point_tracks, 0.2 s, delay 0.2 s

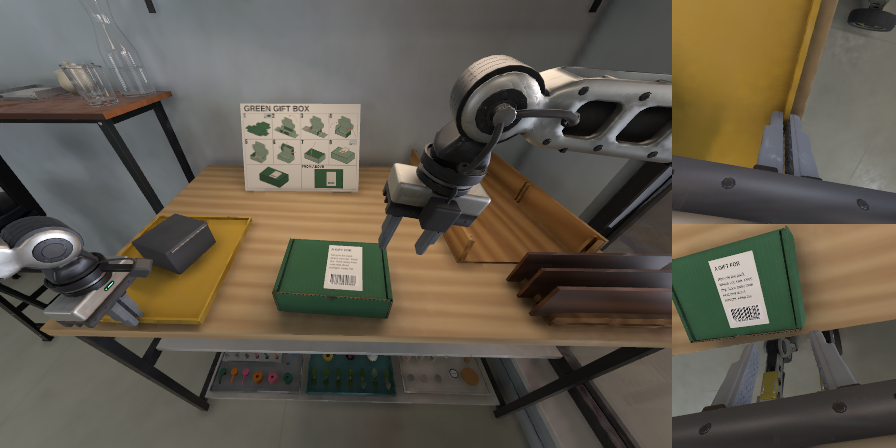R 105 29 352, -17 68 72, 98 15 9, 50. L -403 184 443, 0 76 64, -3 64 -76, 5. Base. Head 0 40. Camera 448, 0 -76 -64
0: (440.3, 179.4, 0.266)
1: (380.1, 238.4, 0.349)
2: (423.1, 245.0, 0.355)
10: (88.3, 279.7, 0.366)
11: (127.0, 322.2, 0.434)
12: (135.9, 310.3, 0.453)
base: (0.000, 0.000, 0.000)
head: (-0.001, 0.700)

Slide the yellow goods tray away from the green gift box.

0: (440.2, 179.6, 0.266)
1: (380.0, 238.4, 0.349)
2: (422.9, 245.0, 0.355)
10: (102.8, 265.9, 0.388)
11: (138.2, 307.5, 0.457)
12: (144.9, 298.6, 0.473)
base: (0.000, 0.000, 0.001)
head: (0.001, 0.699)
